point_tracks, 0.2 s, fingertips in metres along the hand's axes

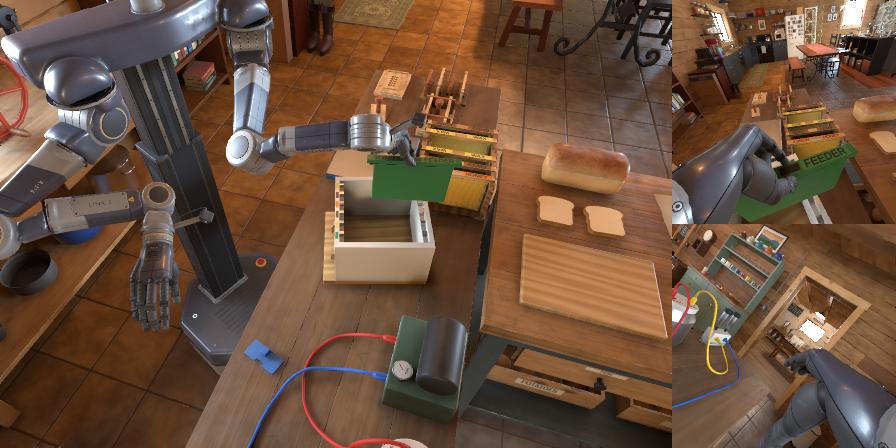R -339 176 874, 9 96 25, 11 24 -96, 96, tips 15 -12 123, 21 106 124, 4 106 125, -13 107 122, -28 104 102. L 191 -165 1079, 52 56 65, -7 78 -62, 7, tips 15 -31 124, 15 -60 126, 6 -45 62, -10 -43 56, -22 -42 51. Base. Camera 1065, -1 -65 -76
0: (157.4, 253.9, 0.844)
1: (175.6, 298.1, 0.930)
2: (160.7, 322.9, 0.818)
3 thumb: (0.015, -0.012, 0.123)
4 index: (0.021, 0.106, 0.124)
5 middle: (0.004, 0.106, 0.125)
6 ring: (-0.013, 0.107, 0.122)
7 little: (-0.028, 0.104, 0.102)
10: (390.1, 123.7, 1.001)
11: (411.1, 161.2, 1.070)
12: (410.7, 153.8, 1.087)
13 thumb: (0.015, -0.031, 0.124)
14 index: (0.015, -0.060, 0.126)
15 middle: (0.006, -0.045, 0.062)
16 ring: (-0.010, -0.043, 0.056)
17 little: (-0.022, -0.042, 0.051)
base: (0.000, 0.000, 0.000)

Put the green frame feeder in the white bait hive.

0: (157.5, 253.9, 0.844)
1: (175.7, 298.1, 0.930)
2: (160.8, 322.9, 0.818)
10: (377.3, 138.5, 0.967)
11: (399.4, 174.8, 1.040)
12: (398.9, 168.9, 1.053)
13 thumb: (0.017, -0.047, 0.120)
14 index: (0.018, -0.044, 0.120)
16 ring: (-0.011, -0.043, 0.055)
